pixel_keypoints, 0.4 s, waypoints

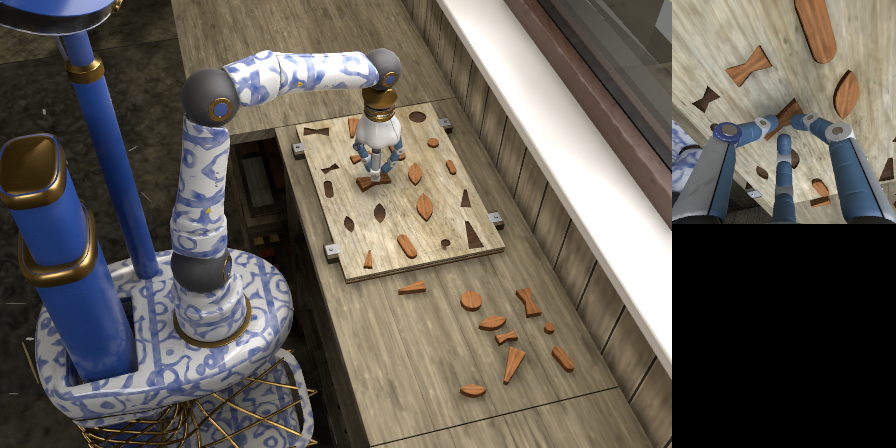R 85 -113 1556, 1 67 74, 79 45 -42, 18, tips 0 -17 147, 15 9 147, -15 9 147. Base. Camera 1943, 0 -66 -75

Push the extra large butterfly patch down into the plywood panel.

R538354500532416498540422502t500507499i494496499m509495499 B500500500
